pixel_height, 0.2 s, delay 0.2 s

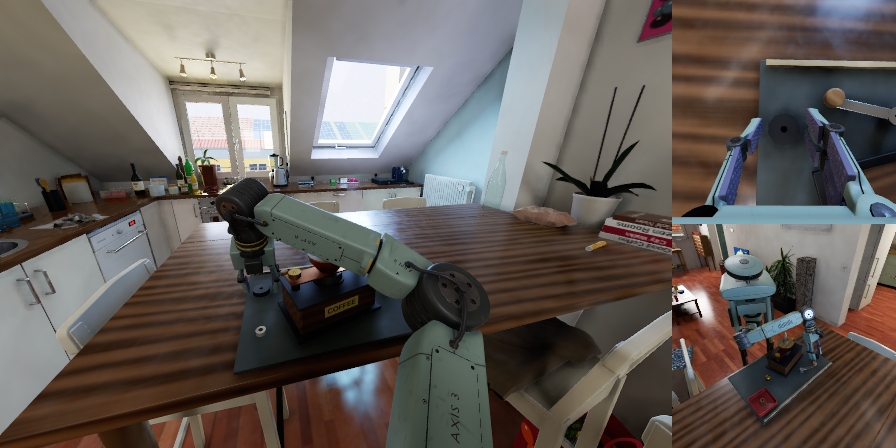R -186 320 475, -10 93 36, 96 0 27, 54. Base. Head 13 19. Camera 352, 0 32 95, 100 0 0

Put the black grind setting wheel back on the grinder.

R260283032500500500475 B500500500
